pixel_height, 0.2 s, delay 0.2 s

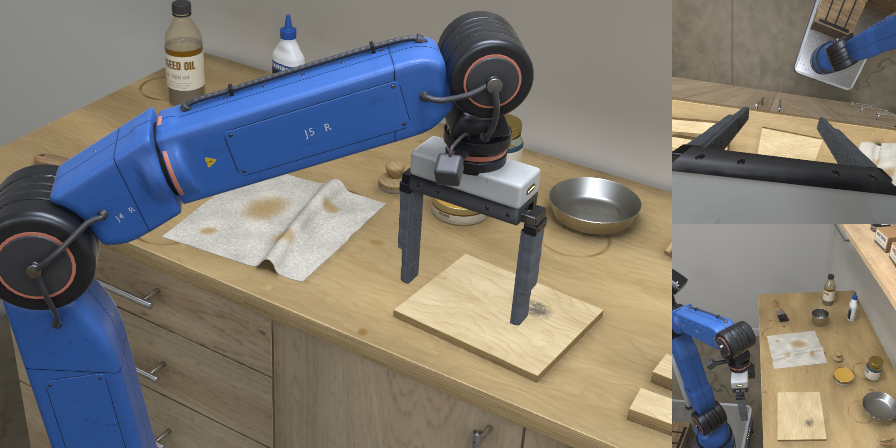R 154 716 1031, 0 100 0, -83 0 56, 128. Camera 895, 1 52 85, 100 -2 0

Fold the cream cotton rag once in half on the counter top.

R454285174500499500484
